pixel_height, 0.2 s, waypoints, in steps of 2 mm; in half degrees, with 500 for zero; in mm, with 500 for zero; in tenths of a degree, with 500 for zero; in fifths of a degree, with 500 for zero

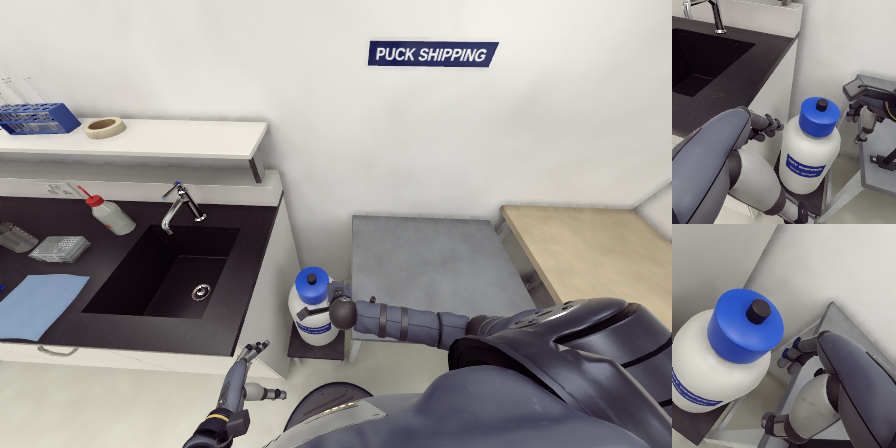R -8 746 296, 0 100 0, -11 0 99, 55, tips 15 12 124, 23 82 126, 6 82 125, -10 40 66, -21 39 60. L -151 625 90, 55 77 33, 52 0 -85, 96, tips 15 12 123, 21 -106 124, 4 -106 125, -13 -107 122, -28 -104 102. Base. Head -21 49. Camera 1297, 0 75 66, 100 0 0

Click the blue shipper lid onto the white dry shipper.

done
